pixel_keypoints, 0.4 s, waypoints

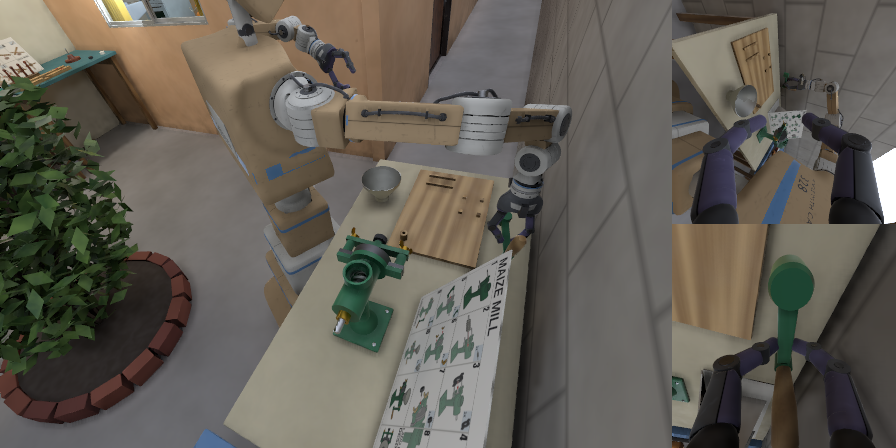R 438 39 809, 7 76 64, 97 8 -21, 10, tips 0 -13 145, 0 14 146. L 44 -487 1049, 65 71 -27, 26 -54 -80, 41, tips 0 29 146, 0 -29 146. Base. Camera 754, -14 -68 -72

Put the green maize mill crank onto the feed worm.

R676394436647437480654438488t500536476i500450459 L489251500515268500510293500i500500500 B500500500
